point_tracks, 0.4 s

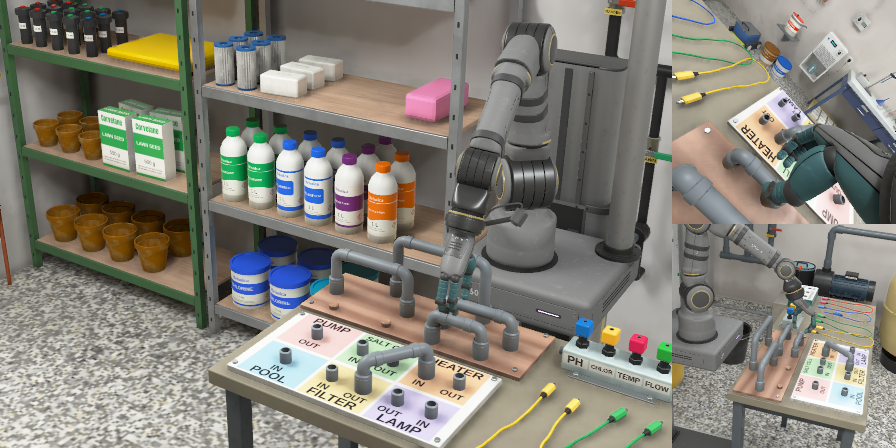R 200 126 1616, 10 84 54, -55 50 -67, 31, tips 13 18 105, 18 61 105, 3 61 105. Base. Camera 1752, 0 -91 -42
0: (455.3, 239.6, 1.551)
1: (464.8, 291.8, 1.633)
2: (450.3, 309.0, 1.598)
3: (0.013, 0.018, 0.105)
4: (0.018, 0.061, 0.105)
5: (0.003, 0.061, 0.105)
base: (0.000, 0.000, 0.000)

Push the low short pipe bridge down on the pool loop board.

0: (454.3, 255.8, 1.563)
1: (462.9, 307.9, 1.643)
2: (450.3, 323.2, 1.613)
3: (0.013, 0.022, 0.105)
4: (0.018, 0.058, 0.105)
5: (0.003, 0.057, 0.105)
